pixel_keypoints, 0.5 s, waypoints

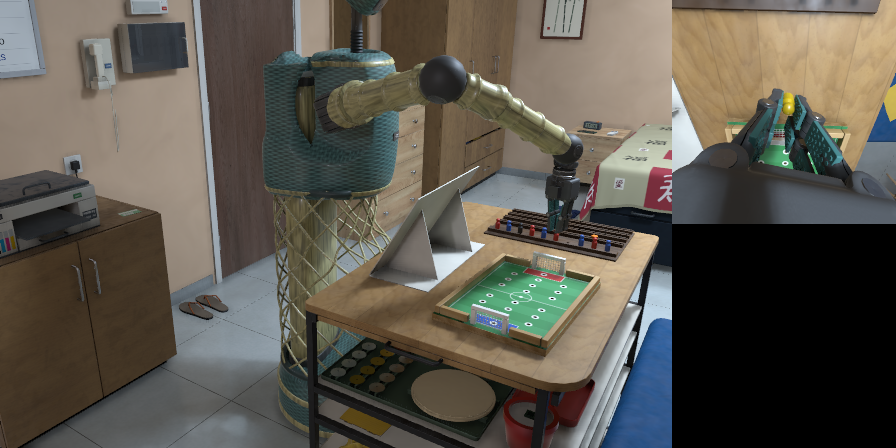R 662 2 1781, 1 94 34, 62 26 -74, 14. Base. Camera 749, -1 -94 -34

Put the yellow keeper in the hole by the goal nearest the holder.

R714461450706520448712523453 B500500500
